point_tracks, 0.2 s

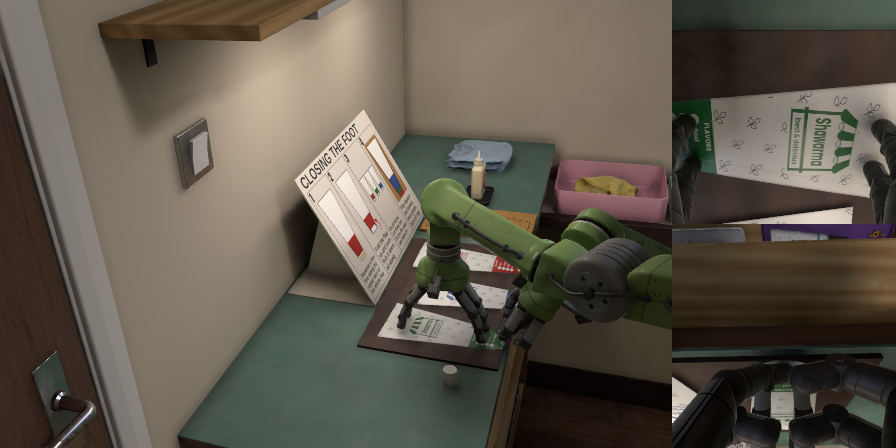R 305 201 1241, -42 71 57, -34 45 -82, 0, tips 0 0 146, 18 11 108, -18 11 108, -18 -11 108. L 198 186 1283, 6 88 47, -93 -13 35, 126, tips 18 74 147, 18 -74 146, -18 -75 146, -18 74 147. Base. Camera 1572, -6 -88 -46
0: (543.1, 290.8, 1.173)
1: (504.8, 331.1, 1.249)
2: (503.2, 337.7, 1.233)
3: (0.000, 0.000, 0.146)
4: (0.018, 0.011, 0.108)
5: (-0.018, 0.011, 0.108)
6: (-0.018, -0.011, 0.108)
10: (442.3, 268.2, 1.227)
11: (403.7, 316.2, 1.309)
12: (480.7, 330.1, 1.257)
13: (0.018, 0.074, 0.147)
14: (0.018, -0.074, 0.146)
15: (-0.018, -0.075, 0.146)
16: (-0.018, 0.074, 0.147)
base: (0.000, 0.000, 0.000)

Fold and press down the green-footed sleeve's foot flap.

0: (544.2, 288.8, 1.170)
1: (505.9, 329.5, 1.246)
2: (504.3, 336.0, 1.230)
3: (0.001, -0.001, 0.148)
10: (442.9, 269.8, 1.228)
11: (403.7, 317.1, 1.310)
12: (480.5, 331.8, 1.259)
13: (0.018, 0.074, 0.146)
15: (-0.018, -0.074, 0.147)
